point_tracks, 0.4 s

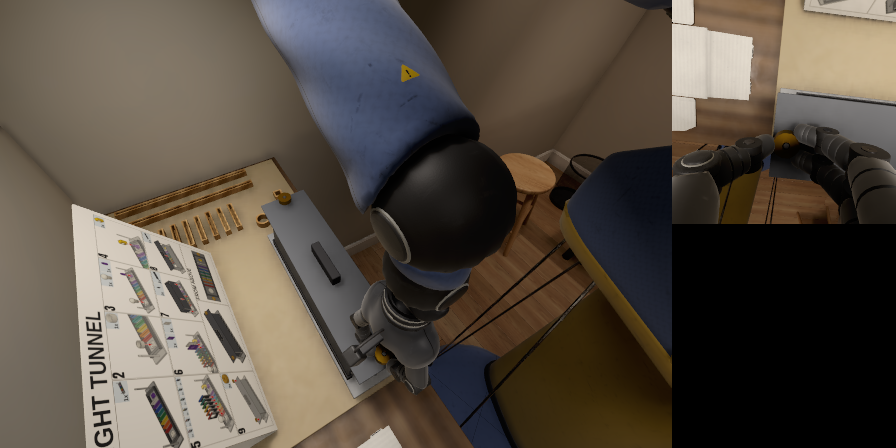R 79 203 490, -1 62 78, -54 -66 52, 18, tips 0 -21 176, 15 20 177, -15 19 177. Base. Camera 663, 1 -62 -78
0: (397.7, 324.1, 0.397)
1: (392.7, 363.3, 0.481)
2: (377.7, 342.2, 0.500)
3: (0.000, -0.021, 0.176)
4: (0.015, 0.020, 0.177)
5: (-0.015, 0.019, 0.177)
base: (0.000, 0.000, 0.000)

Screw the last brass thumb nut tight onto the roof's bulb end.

0: (395.7, 324.0, 0.396)
1: (382.7, 360.0, 0.483)
2: (384.3, 345.2, 0.497)
3: (0.000, -0.001, 0.167)
4: (0.015, 0.003, 0.171)
5: (-0.015, 0.003, 0.171)
